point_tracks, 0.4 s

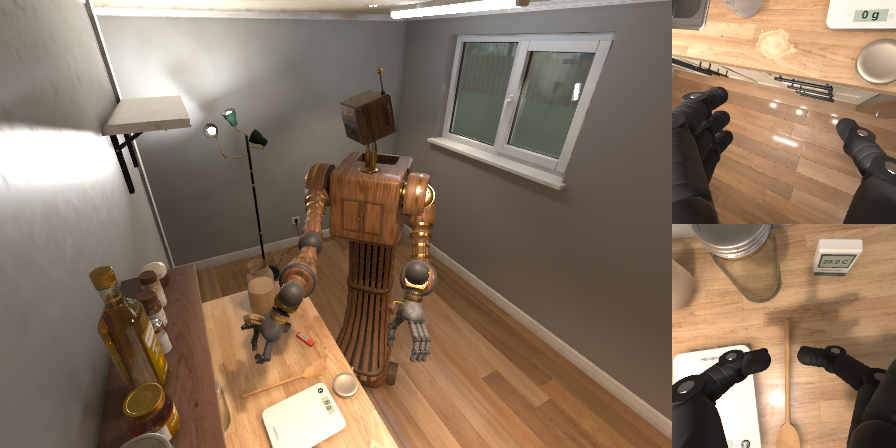R -252 404 1008, -51 83 20, -41 -44 79, 22, tips 0 -20 129, 23 103 129, 0 19 131, -23 103 129. L 206 377 984, -19 98 -8, -55 -4 83, 100, tips 0 60 145, 23 -58 147, 0 -58 147, -23 -58 147. Camera 1034, -1 -87 -50
0: (272.3, 323.3, 0.984)
1: (255.3, 358.3, 0.991)
2: (252.5, 348.1, 1.024)
3: (0.000, -0.020, 0.129)
4: (0.023, 0.103, 0.129)
5: (0.000, 0.019, 0.131)
6: (-0.023, 0.103, 0.129)
10: (409.9, 307.8, 0.994)
11: (389.4, 340.6, 1.034)
12: (418.2, 354.8, 0.934)
13: (0.000, 0.060, 0.145)
14: (0.023, -0.058, 0.147)
15: (0.000, -0.058, 0.147)
16: (-0.023, -0.058, 0.147)

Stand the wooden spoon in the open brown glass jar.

0: (272.5, 325.6, 0.988)
1: (255.7, 360.5, 0.995)
2: (252.8, 350.2, 1.028)
10: (409.4, 310.1, 0.998)
11: (389.0, 342.6, 1.038)
12: (417.7, 357.0, 0.938)
13: (0.000, 0.061, 0.145)
